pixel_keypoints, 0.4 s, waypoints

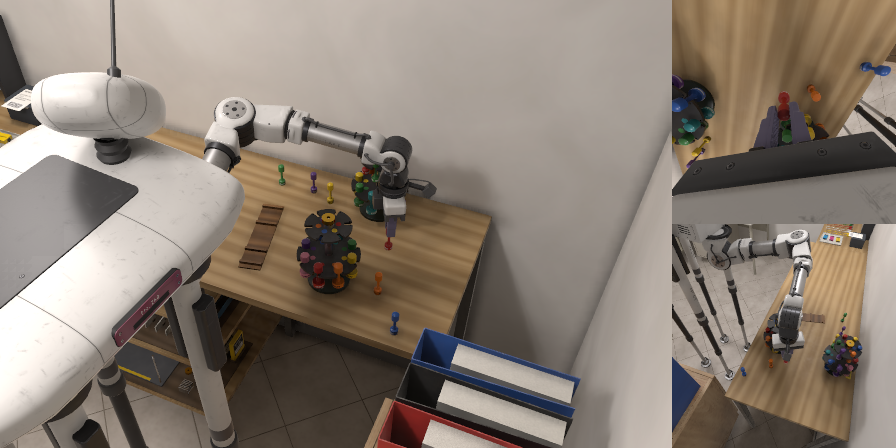R 132 11 1602, 1 73 68, 7 68 -73, 17. Base. Camera 1256, 0 -73 -68

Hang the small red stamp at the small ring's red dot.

R525426475523480475525491478 B500500500
